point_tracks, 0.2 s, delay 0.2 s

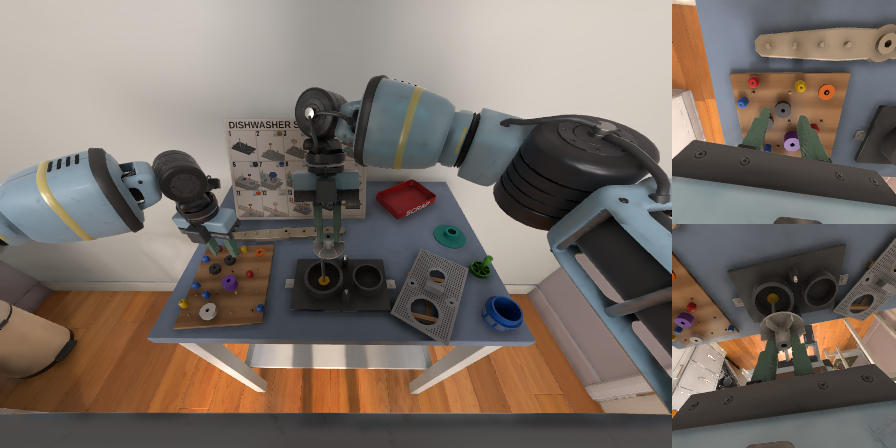R -15 20 433, 2 93 38, 100 -3 2, 20. L -266 62 535, 1 69 72, 99 12 -12, 39. Base. Head 0 46. Camera 489, 0 -69 -72
0: (325.1, 170.6, 0.388)
1: (317.1, 233.9, 0.432)
2: (337.7, 233.3, 0.433)
10: (201.9, 212.4, 0.449)
11: (235.2, 250.4, 0.532)
12: (212.4, 247.2, 0.539)
base: (0.000, 0.000, 0.000)
head: (0.001, 0.803)

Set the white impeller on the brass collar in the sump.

0: (316.8, 179.2, 0.385)
1: (311.4, 242.0, 0.430)
2: (329.0, 241.2, 0.431)
10: (201.7, 212.4, 0.449)
11: (234.9, 250.5, 0.532)
12: (212.2, 247.3, 0.539)
head: (0.000, 0.802)
